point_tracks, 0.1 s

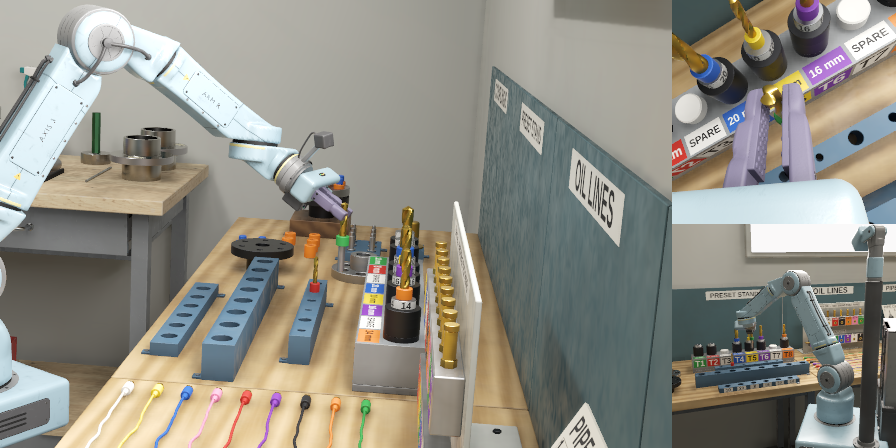R 7 -19 1845, 75 61 -26, -43 15 -89, 11. Base. Camera 563, 6 -98 -20
0: (285.7, 167.6, 1.876)
1: (343.3, 210.0, 1.858)
2: (335.3, 212.6, 1.831)
base: (0.000, 0.000, 0.000)

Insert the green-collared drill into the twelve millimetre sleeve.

0: (298.4, 158.1, 1.911)
1: (355.9, 198.7, 1.902)
2: (352.4, 200.5, 1.883)
